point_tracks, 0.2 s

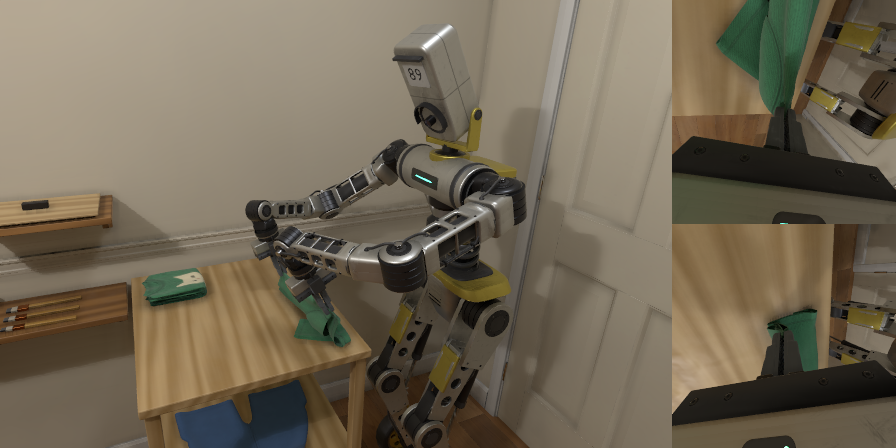R -166 144 1379, 27 88 40, 86 -41 32, 3. L -22 211 1127, 41 80 43, 81 -54 24, 3. Base. Camera 1488, 2 -93 -36
0: (268.1, 236.1, 1.332)
1: (277.5, 271.6, 1.375)
2: (284.2, 268.2, 1.383)
10: (305.6, 270.8, 1.075)
11: (330.2, 304.3, 1.129)
12: (322.6, 309.7, 1.124)
base: (0.000, 0.000, 0.000)

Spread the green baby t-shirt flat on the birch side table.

0: (265.5, 238.7, 1.327)
1: (277.0, 273.1, 1.375)
2: (282.9, 269.9, 1.381)
10: (301.7, 277.2, 1.071)
11: (326.3, 310.1, 1.127)
12: (319.6, 314.9, 1.123)
